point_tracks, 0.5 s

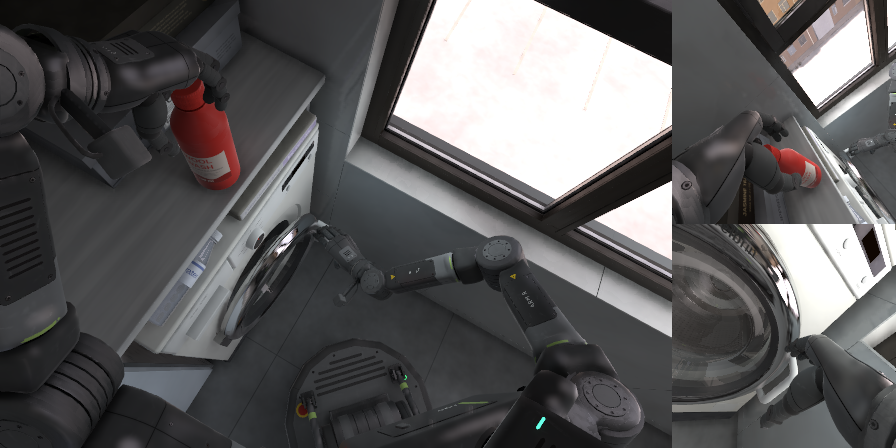R -26 79 1135, -34 1 94, -52 -84 -17, 96, tips 15 -12 123, 21 106 124, 4 106 125, -12 107 122, -28 101 104. L -164 -117 436, -3 26 97, -57 79 -23, 60, tips 15 -9 124, 24 -85 126, 6 -84 125, -10 -41 66, -21 -39 59. Camera 1699, 10 -35 -93
0: (340.6, 251.7, 1.022)
1: (336.4, 265.3, 1.145)
2: (316.1, 233.2, 1.124)
3: (0.015, -0.012, 0.123)
4: (0.021, 0.106, 0.124)
5: (0.004, 0.106, 0.125)
6: (-0.012, 0.107, 0.122)
7: (-0.028, 0.101, 0.104)
10: (143.9, 46.9, 0.320)
11: (168.1, 146.8, 0.427)
12: (213.9, 95.4, 0.445)
13: (0.015, -0.009, 0.124)
14: (0.024, -0.085, 0.126)
15: (0.006, -0.084, 0.125)
16: (-0.010, -0.041, 0.066)
17: (-0.021, -0.039, 0.059)

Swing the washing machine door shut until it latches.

0: (336.7, 247.7, 1.026)
1: (332.6, 261.2, 1.149)
2: (312.1, 229.3, 1.127)
7: (-0.028, 0.104, 0.102)
10: (144.2, 47.1, 0.320)
11: (168.4, 146.8, 0.427)
12: (214.0, 95.6, 0.445)
14: (0.024, -0.084, 0.126)
